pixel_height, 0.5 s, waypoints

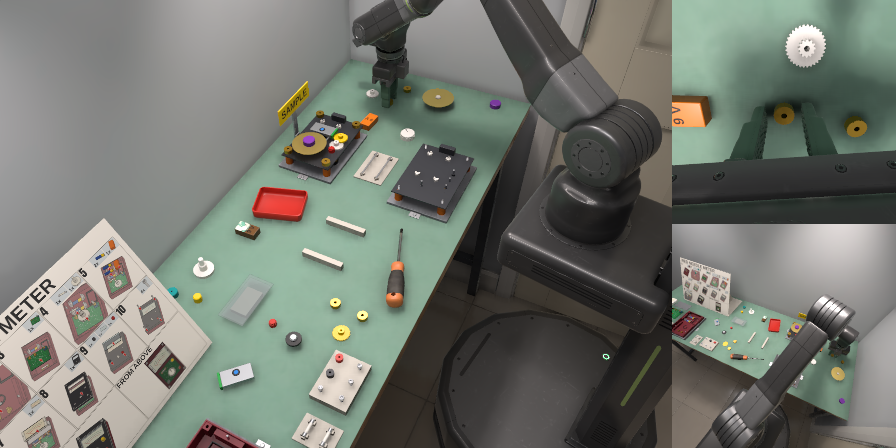R 92 927 1298, 0 100 0, 46 0 89, 33. Base. Camera 947, -4 73 68, 100 5 0

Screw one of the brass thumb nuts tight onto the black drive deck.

R388098019500500500467 B500500500
